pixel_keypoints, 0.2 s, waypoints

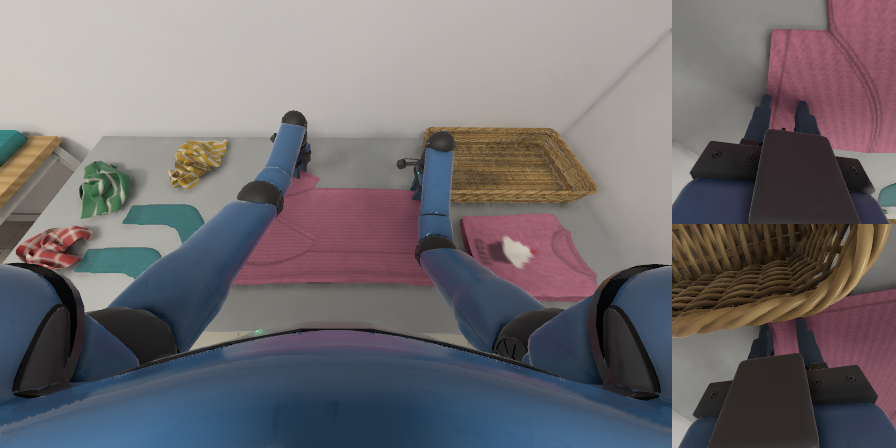R 299 -117 839, 0 50 87, 0 87 -50, 34. L -144 -209 893, -7 46 89, -55 72 -42, 34. Base. Head 0 60. Camera 1486, 0 -50 -87

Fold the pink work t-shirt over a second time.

R589419501 L461388501 B500500500
